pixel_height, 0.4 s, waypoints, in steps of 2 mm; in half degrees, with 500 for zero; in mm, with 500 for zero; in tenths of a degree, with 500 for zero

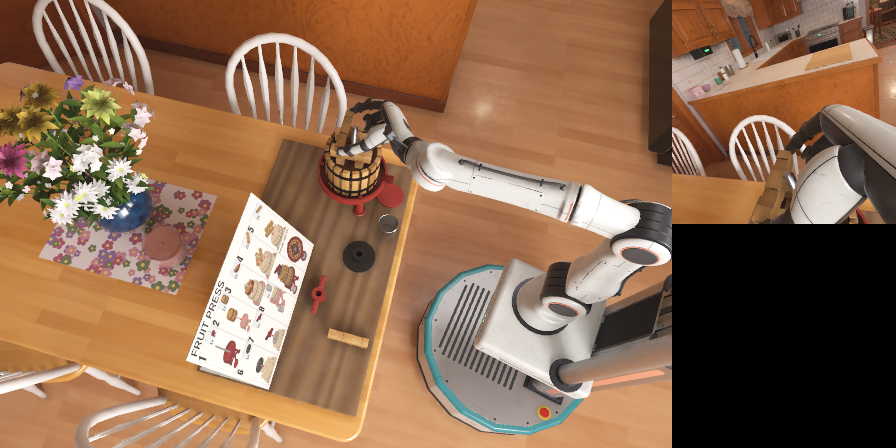R 33 1008 703, -78 58 22, 26 -1 97, 72, tips 21 2 177, 21 128 178, 9 64 89, -14 61 80, -31 59 73. Base. Camera 2086, 0 92 40, 100 0 0

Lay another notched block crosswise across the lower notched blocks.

R348134527500500500485t500516501i502485501m500500500r500500500l501499501 B500500500
